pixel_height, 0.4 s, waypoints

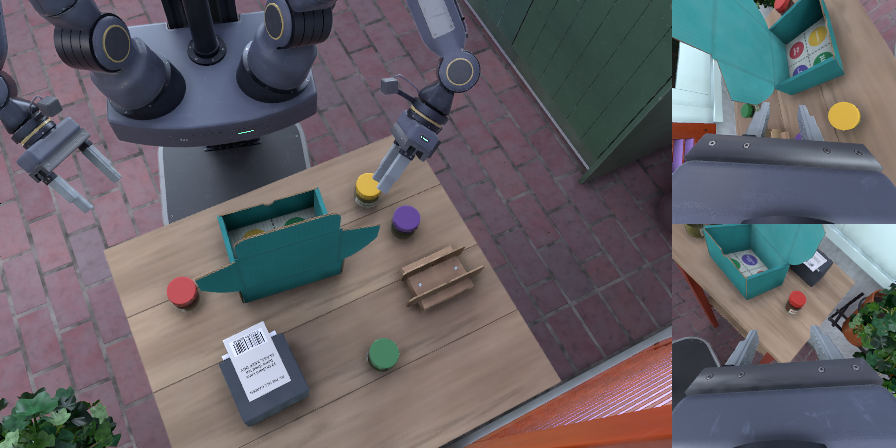R -372 907 452, 65 59 -48, -32 -37 -87, 75. L 120 904 480, -51 62 -60, -7 67 74, 40. Base. Camera 1073, 4 92 40, 100 -4 0

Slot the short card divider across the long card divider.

R111206157471467536500 L400193155481543465480 B500500500
